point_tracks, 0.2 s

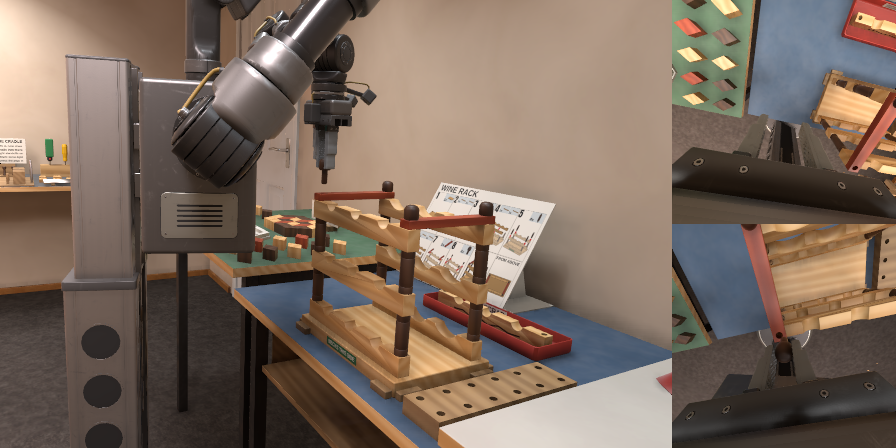R -21 -123 1097, -5 98 18, 50 18 -85, 23. L -31 -164 1313, -5 98 19, 49 19 -85, 44. Base. Camera 439, 5 -98 -19
0: (327.2, 100.0, 1.075)
1: (319.4, 160.5, 1.116)
2: (329.7, 162.4, 1.079)
10: (324.5, 103.0, 1.290)
11: (328.5, 155.5, 1.286)
12: (315.8, 153.3, 1.340)
base: (0.000, 0.000, 0.000)

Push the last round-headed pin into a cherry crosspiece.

0: (325.3, 105.2, 1.082)
1: (320.1, 165.7, 1.114)
2: (324.8, 166.7, 1.097)
10: (324.8, 103.0, 1.289)
11: (328.8, 155.5, 1.285)
12: (316.1, 153.3, 1.339)
